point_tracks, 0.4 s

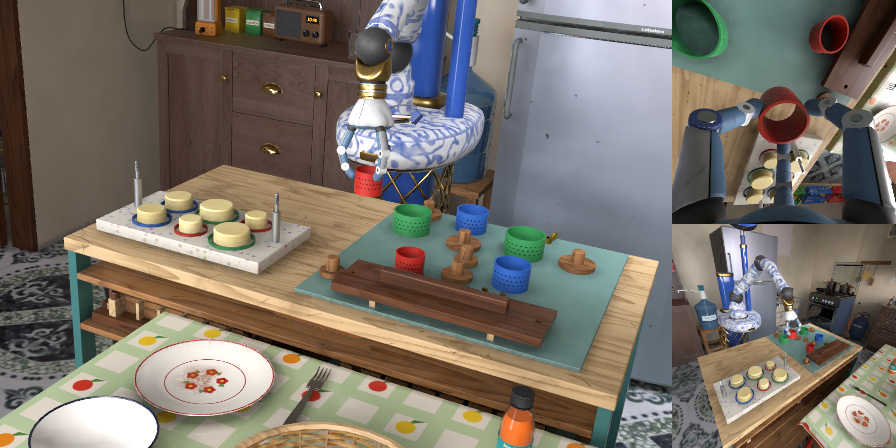R 67 -105 1665, -3 98 18, -55 13 -82, 52, tips 0 -35 146, 29 17 146, -29 16 146. Base. Camera 698, 6 -92 -38
0: (370.5, 111.8, 1.643)
1: (377.2, 169.8, 1.694)
2: (358.7, 172.8, 1.635)
3: (0.000, -0.035, 0.146)
4: (0.029, 0.017, 0.146)
5: (-0.029, 0.016, 0.146)
base: (0.000, 0.000, 0.000)

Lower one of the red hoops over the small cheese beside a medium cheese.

0: (314.2, 100.3, 1.631)
1: (320.3, 159.7, 1.674)
2: (301.6, 160.9, 1.630)
3: (0.000, -0.017, 0.140)
4: (0.009, 0.004, 0.138)
5: (-0.009, 0.004, 0.138)
